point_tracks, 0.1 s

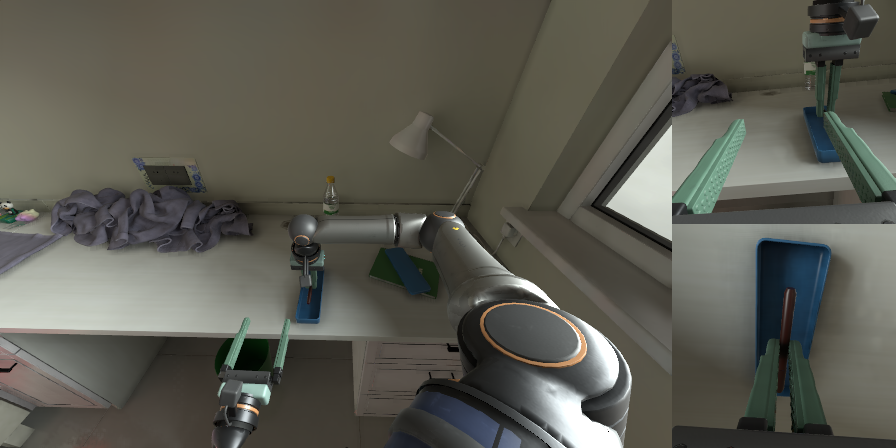R -73 173 647, -1 70 71, -100 -3 1, 9. L -155 224 497, 4 -58 81, 100 2 -3, 80. Camera 569, 0 -82 -58
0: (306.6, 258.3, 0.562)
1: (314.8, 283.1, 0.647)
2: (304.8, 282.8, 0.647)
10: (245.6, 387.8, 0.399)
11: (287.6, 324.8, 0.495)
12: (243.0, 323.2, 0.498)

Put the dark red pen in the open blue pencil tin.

0: (306.7, 263.1, 0.572)
1: (313.3, 286.9, 0.657)
2: (306.4, 286.7, 0.657)
10: (245.5, 387.8, 0.399)
11: (287.6, 324.8, 0.495)
12: (243.0, 323.3, 0.498)
